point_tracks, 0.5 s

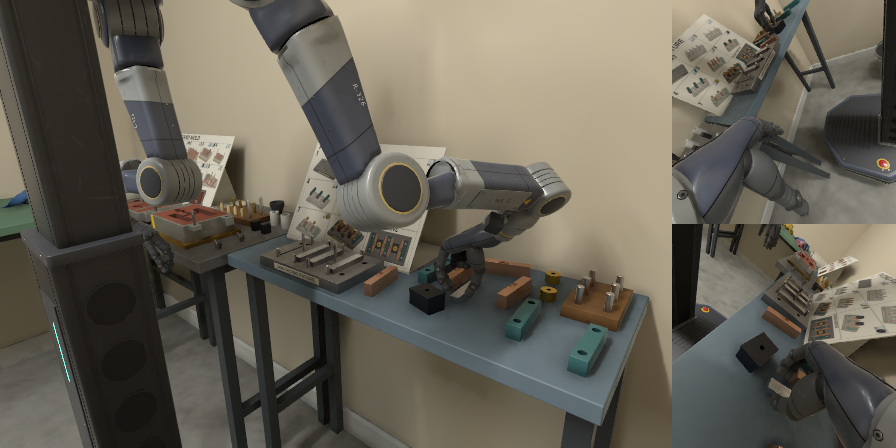R 234 120 775, 1 95 32, -73 -22 65, 28, tips 15 25 124, 24 68 125, 7 68 125, -10 40 66, -21 39 59. L -463 106 961, 4 95 30, -100 4 1, 96, tips 15 12 123, 21 -106 124, 4 -106 125, -13 -107 122, -28 -104 102. Base. Camera 1203, -4 -95 -30
0: (463.5, 226.4, 0.736)
1: (469.2, 289.6, 0.759)
2: (446.1, 281.6, 0.790)
3: (0.015, 0.025, 0.124)
4: (0.024, 0.068, 0.125)
5: (0.007, 0.068, 0.125)
6: (-0.010, 0.040, 0.066)
7: (-0.021, 0.039, 0.059)
10: (130.4, 219.2, 0.925)
11: (115.8, 268.5, 0.961)
12: (164.4, 266.5, 0.961)
13: (0.015, 0.012, 0.123)
14: (0.021, -0.106, 0.124)
15: (0.004, -0.106, 0.125)
16: (-0.013, -0.107, 0.122)
17: (-0.028, -0.104, 0.102)
base: (0.000, 0.000, 0.000)

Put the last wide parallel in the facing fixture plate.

0: (463.0, 232.7, 0.740)
1: (468.5, 295.3, 0.763)
2: (446.2, 287.4, 0.794)
3: (0.015, 0.027, 0.124)
4: (0.024, 0.066, 0.125)
5: (0.006, 0.066, 0.125)
6: (-0.010, 0.040, 0.065)
7: (-0.022, 0.038, 0.059)
10: (130.3, 219.2, 0.925)
11: (115.7, 268.6, 0.961)
12: (164.4, 266.5, 0.961)
